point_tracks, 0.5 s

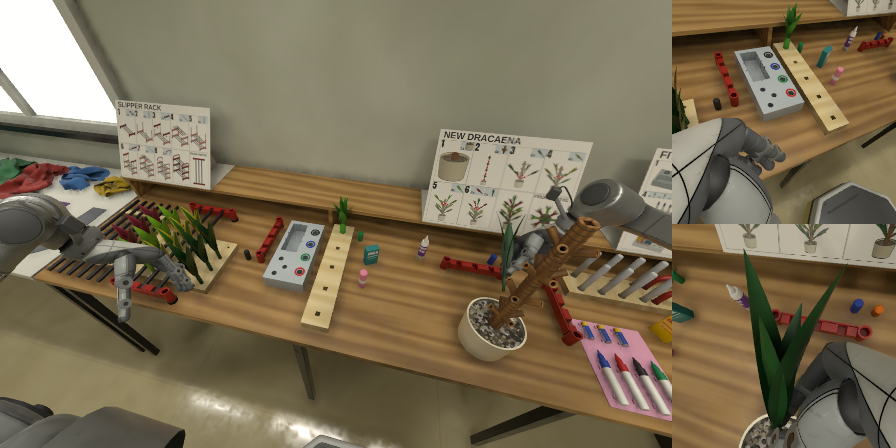R 424 115 623, -64 76 -1, 14 13 98, 0, tips 17 40 134, 17 61 135, 7 48 68, -11 47 60. L -358 150 512, 38 92 6, -37 21 -90, 104, tips 9 10 133, 25 -112 135, 7 -113 135, -11 -113 131. Base. Camera 714, 0 -73 -69
0: (538.0, 232.3, 0.625)
1: (509.3, 269.8, 0.613)
2: (505.0, 269.4, 0.633)
3: (0.017, 0.040, 0.134)
4: (0.017, 0.061, 0.135)
5: (0.007, 0.048, 0.068)
6: (-0.011, 0.047, 0.060)
10: (132.8, 242.5, 0.505)
11: (123.9, 313.4, 0.456)
12: (185.9, 283.8, 0.568)
13: (0.009, 0.010, 0.133)
14: (0.025, -0.112, 0.135)
15: (0.007, -0.113, 0.135)
16: (-0.011, -0.113, 0.131)
base: (0.000, 0.000, 0.000)

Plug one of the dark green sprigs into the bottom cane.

0: (538.5, 234.1, 0.623)
1: (509.6, 271.6, 0.612)
2: (505.2, 271.2, 0.631)
3: (0.016, 0.050, 0.130)
4: (0.018, 0.052, 0.132)
10: (132.9, 242.5, 0.504)
11: (123.9, 313.4, 0.456)
12: (185.9, 283.8, 0.568)
